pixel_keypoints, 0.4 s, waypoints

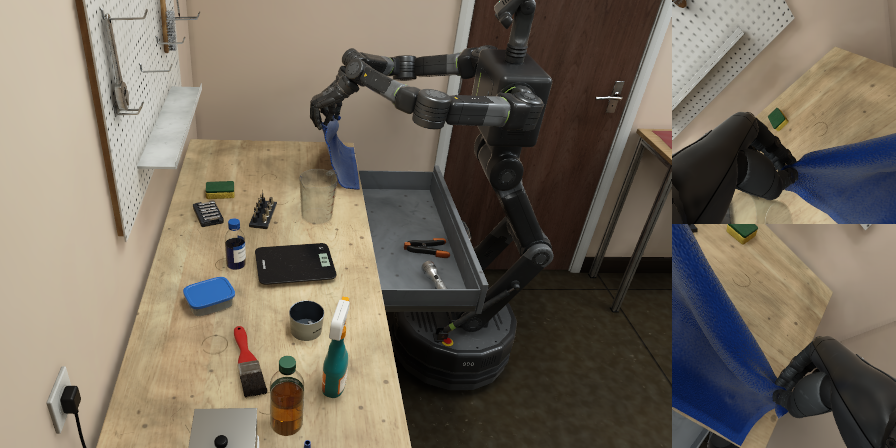R -11 -402 2267, 13 81 57, -99 17 -2, 1, tips 13 37 125, 17 53 126, 3 53 125, -13 47 122, -28 49 109. L -52 -335 2011, -12 83 55, 99 11 6, 0, tips 16 -32 124, 21 -47 125, 4 -46 124, -12 -47 121, -28 -48 109. Base. Camera 1242, 5 -83 -56

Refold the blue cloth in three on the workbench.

R485304507489349507486349507t506531486i502483493m501492497r500500499l500501500 L477317514471367513466365512t503470487i498515493m500507496l500500500 B500500500
